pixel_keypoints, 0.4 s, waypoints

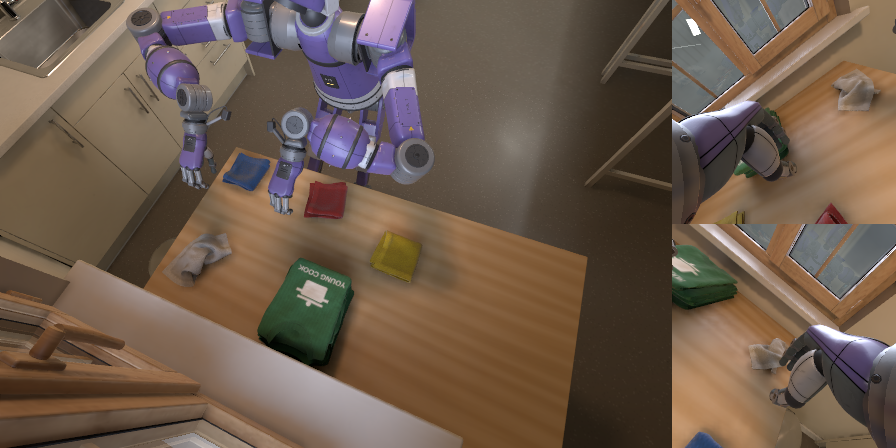R -372 -137 1008, 6 51 86, -30 83 -47, 40, tips 15 19 124, 21 74 125, 4 74 125, -12 75 121. L -139 -64 950, 5 51 86, 41 -79 45, 30, tips 15 -24 124, 21 -69 125, 4 -69 125, -13 -70 122. Base. Camera 1816, -8 -44 -90

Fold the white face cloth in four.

R356386500377419498369439502t500501500i500500500m500500500r500500500 L441422500454452502445476498t500500500i500500500m500500500r500500500 B512443499
